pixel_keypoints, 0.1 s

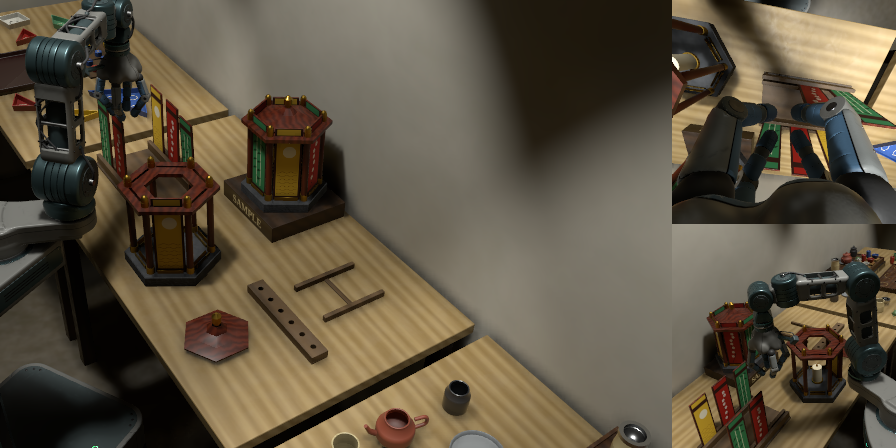R -543 -291 1946, -7 80 59, 0 -60 80, 31, tips 0 -25 157, 25 0 158, 0 25 158, -25 0 158. Base. Camera 1269, 8 -80 -60

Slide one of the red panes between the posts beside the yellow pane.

R281260512282329513289317510t500500500i500500500m500500500r499500500 B500500500
